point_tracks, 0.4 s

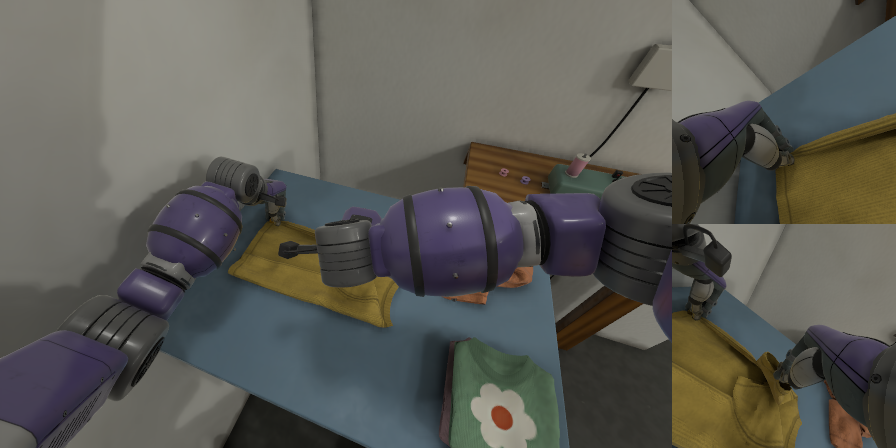R 34 46 570, 5 52 85, 26 -83 50, 0, tips 13 48 123, 22 47 125, 3 52 127, -12 47 122. L -140 -15 725, 0 68 73, -23 71 -67, 0, tips 15 -37 125, 21 -50 126, 5 -49 125, -13 -47 122. Base. Head 8 48. Camera 544, 0 -67 -74
0: (353.0, 212.1, 0.468)
1: (351.6, 251.4, 0.565)
2: (353.9, 242.3, 0.575)
3: (0.013, 0.048, 0.123)
4: (0.022, 0.047, 0.125)
5: (0.003, 0.052, 0.127)
6: (-0.012, 0.047, 0.122)
10: (270.1, 177.7, 0.637)
11: (276.2, 219.7, 0.718)
12: (279.1, 214.0, 0.731)
13: (0.015, -0.037, 0.125)
14: (0.021, -0.050, 0.126)
15: (0.005, -0.049, 0.125)
16: (-0.013, -0.047, 0.122)
base: (0.000, 0.000, 0.000)
head: (0.139, 0.836)

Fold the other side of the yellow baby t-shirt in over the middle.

0: (352.9, 212.0, 0.468)
1: (351.5, 251.3, 0.565)
2: (353.9, 242.1, 0.575)
3: (0.021, 0.085, 0.098)
4: (0.017, 0.024, 0.111)
5: (0.005, 0.036, 0.117)
6: (-0.012, 0.048, 0.122)
10: (267.7, 175.7, 0.626)
11: (275.0, 217.6, 0.709)
12: (277.9, 211.7, 0.722)
13: (0.021, -0.083, 0.098)
14: (0.017, -0.022, 0.110)
15: (0.005, -0.036, 0.117)
16: (-0.013, -0.048, 0.122)
